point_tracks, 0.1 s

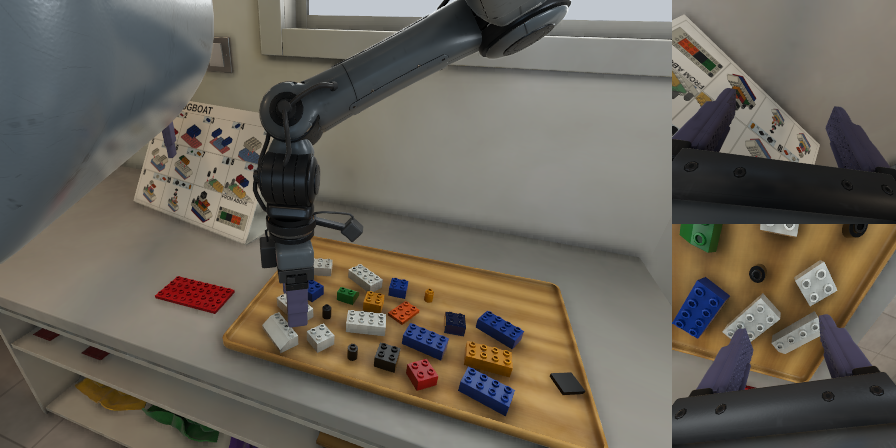R -66 122 586, -2 88 48, 21 47 -86, 70. L -398 -152 773, -2 88 48, -99 3 -10, 94. Base. Camera 451, 2 -88 -47
0: (291.0, 234.6, 0.529)
1: (290.4, 282.9, 0.625)
2: (297.1, 319.7, 0.548)
10: (130.6, 89.7, 0.716)
11: (115.6, 150.4, 0.767)
12: (172.8, 149.8, 0.779)
base: (0.000, 0.000, 0.000)

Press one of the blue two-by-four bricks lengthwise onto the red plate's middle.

0: (324.3, 241.7, 0.508)
1: (315.0, 291.0, 0.602)
2: (333.4, 329.1, 0.529)
10: (130.7, 89.7, 0.716)
11: (115.7, 150.3, 0.767)
12: (172.9, 149.8, 0.779)
